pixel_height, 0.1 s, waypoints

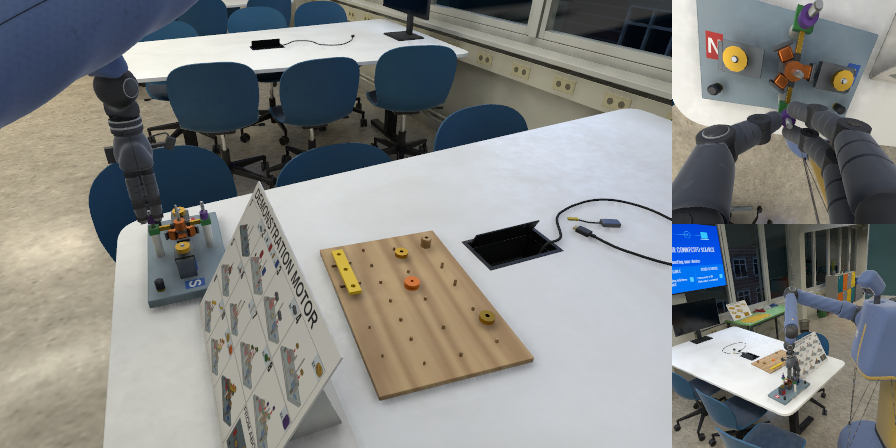R -407 514 813, 2 100 -9, 45 -9 -89, 1, tips 0 -13 176, 15 13 177, -15 9 177. Base. Camera 650, 0 56 83, 100 1 0

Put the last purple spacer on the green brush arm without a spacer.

R150216122500500500499t500500499i500499500m500501501 B500500500
